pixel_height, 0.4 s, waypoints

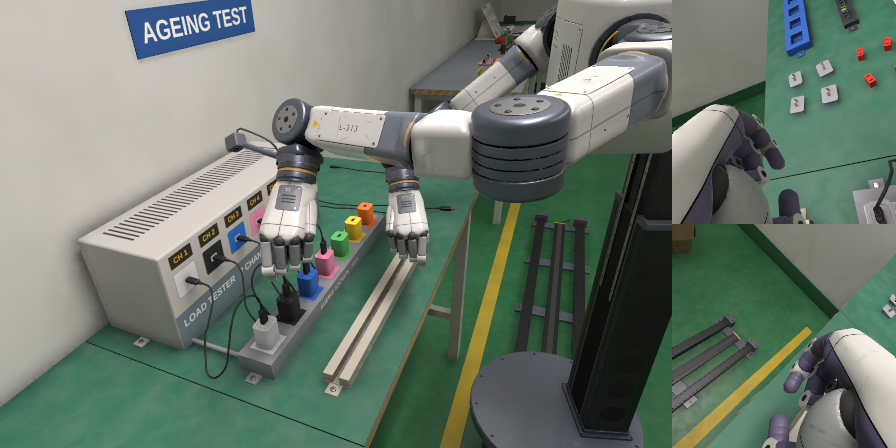R 131 504 742, 12 99 -1, -9 1 -100, 10, tips 18 29 107, 18 65 108, 6 43 74, -10 40 66, -22 39 59. L -115 393 569, -12 99 1, 13 0 99, 10, tips 18 -29 106, 18 -65 108, 7 -44 74, -10 -40 66, -21 -39 59. Base. Camera 608, -3 49 87, 100 7 0

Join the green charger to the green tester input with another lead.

R419259104500500501499t500499501i500500500m500500500r500500500l501500500 L278271215500500500500t500501500i500500500m500500500r500500500l501499498 B492470490
